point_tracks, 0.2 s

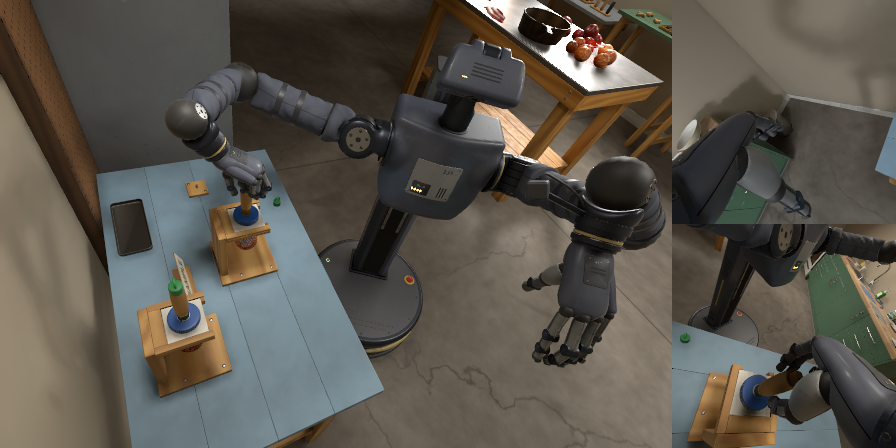R -207 -75 860, -18 63 75, 98 5 20, 34, tips 15 22 124, 23 71 125, 6 71 125, -10 40 66, -22 40 59. L 304 144 569, -19 62 76, 16 -74 65, 96, tips 15 12 123, 21 -106 124, 4 -106 125, -13 -107 122, -28 -104 102. Base. Camera 915, 19 -62 -76
0: (245.0, 149.9, 0.769)
1: (232.8, 189.8, 0.854)
2: (257.0, 191.3, 0.865)
3: (0.015, 0.022, 0.124)
4: (0.023, 0.071, 0.125)
5: (0.006, 0.071, 0.125)
6: (-0.010, 0.040, 0.066)
7: (-0.022, 0.040, 0.059)
10: (590.2, 276.9, 0.478)
11: (527.9, 285.1, 0.607)
12: (542.5, 354.7, 0.531)
13: (0.015, 0.012, 0.123)
14: (0.021, -0.106, 0.124)
15: (0.004, -0.106, 0.125)
16: (-0.013, -0.107, 0.122)
17: (-0.028, -0.104, 0.102)
base: (0.000, 0.000, 0.000)

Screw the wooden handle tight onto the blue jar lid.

0: (245.3, 150.0, 0.769)
1: (233.2, 191.2, 0.852)
2: (257.1, 189.3, 0.869)
7: (-0.021, 0.040, 0.059)
10: (590.7, 276.9, 0.478)
11: (528.3, 285.0, 0.607)
12: (542.9, 354.5, 0.531)
